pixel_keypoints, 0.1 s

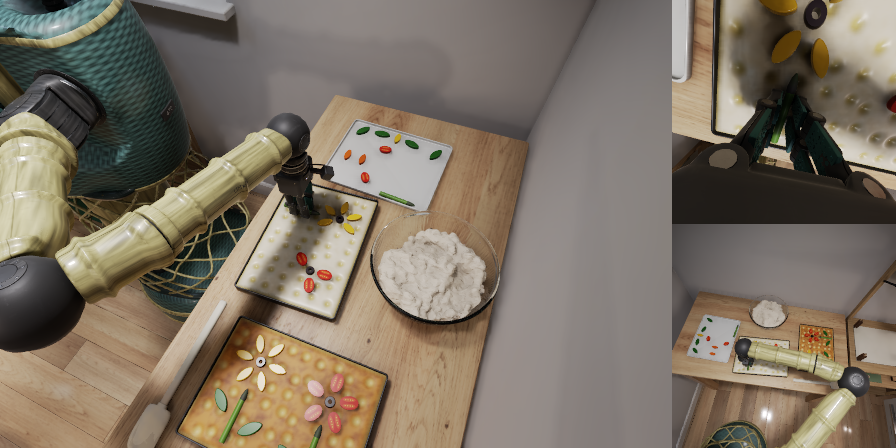R -84 -43 949, 4 56 83, -34 79 -52, 16. Camera 802, -4 -56 -83

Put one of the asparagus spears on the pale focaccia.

R459423501469462503461483499
